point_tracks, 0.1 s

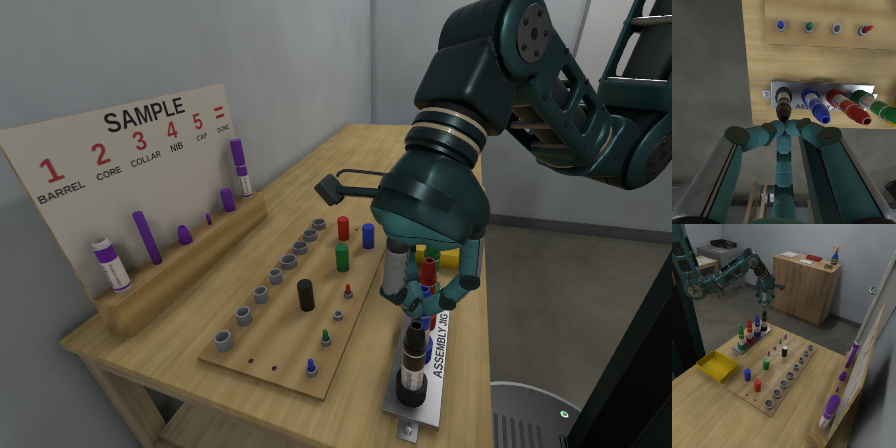R 87 80 335, 6 86 50, 74 -38 55, 1, tips 0 -8 152, 8 5 152, -8 5 152. Base. Camera 406, -6 -86 -50
0: (427.7, 196.2, 0.275)
1: (412.0, 305.0, 0.329)
2: (424.2, 294.6, 0.341)
3: (0.000, -0.008, 0.152)
4: (0.008, 0.005, 0.152)
5: (-0.008, 0.005, 0.152)
base: (0.000, 0.000, 0.000)

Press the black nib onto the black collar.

0: (428.0, 199.1, 0.276)
1: (409.0, 310.5, 0.326)
2: (427.9, 294.2, 0.345)
3: (0.000, 0.010, 0.140)
4: (-0.016, -0.009, 0.134)
5: (0.015, -0.009, 0.135)
